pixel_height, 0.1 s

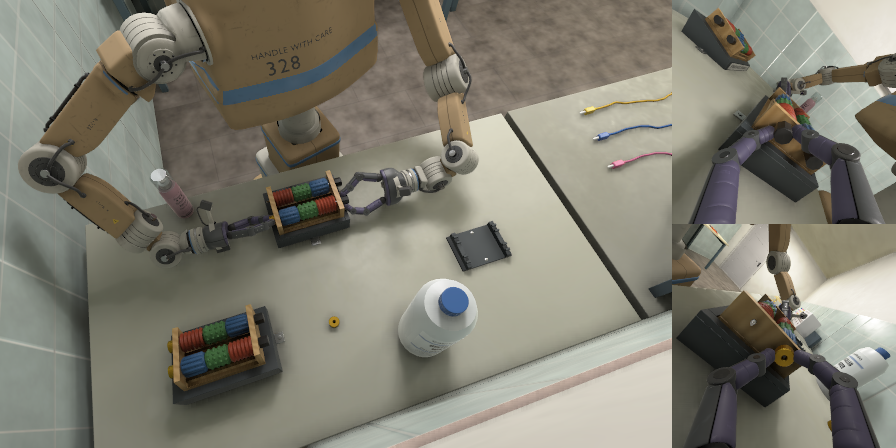R -161 809 410, 95 0 31, 21 -72 -66, 19, tips 0 -18 146, 0 18 146. L 25 808 471, -95 0 -31, -21 -73 65, 17, tips 0 16 146, 0 -17 147. Base. Camera 882, 0 90 45, 100 0 0

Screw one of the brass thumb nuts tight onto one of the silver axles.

R267220074532500510484t500517493i500478491 L346198074500500500485t500486494i500523490 B500500500
